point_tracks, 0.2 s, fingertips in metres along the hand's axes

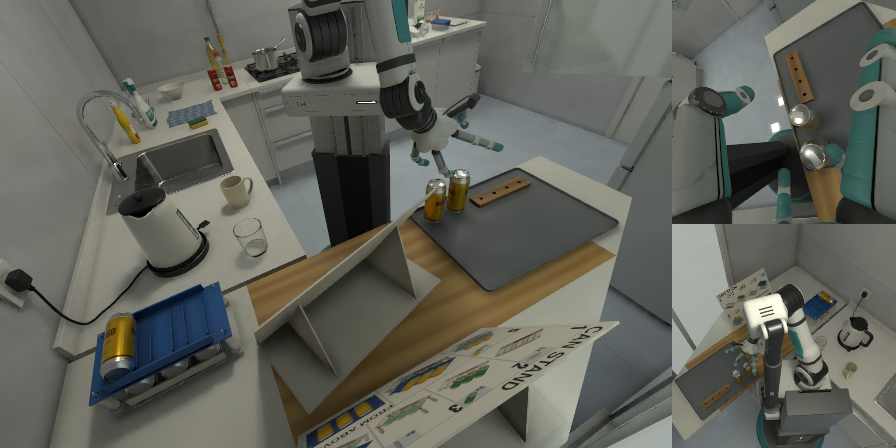R 286 -191 763, 64 20 74, -49 85 19, 115, tips 0 -65 147, 113 -37 129, 39 53 147, -39 54 147, -112 -36 130. Camera 637, -13 -73 -67
0: (428.8, 126.4, 0.674)
1: (463.5, 122.9, 0.751)
2: (433.4, 171.0, 0.776)
3 thumb: (0.000, -0.065, 0.147)
4 index: (0.113, -0.037, 0.129)
5 middle: (0.039, 0.053, 0.147)
6 ring: (-0.039, 0.054, 0.147)
7 little: (-0.112, -0.036, 0.130)

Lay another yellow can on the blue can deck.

0: (428.3, 129.0, 0.679)
1: (463.0, 125.4, 0.755)
2: (432.9, 173.3, 0.780)
3 thumb: (0.000, -0.066, 0.147)
7 little: (-0.114, -0.037, 0.128)
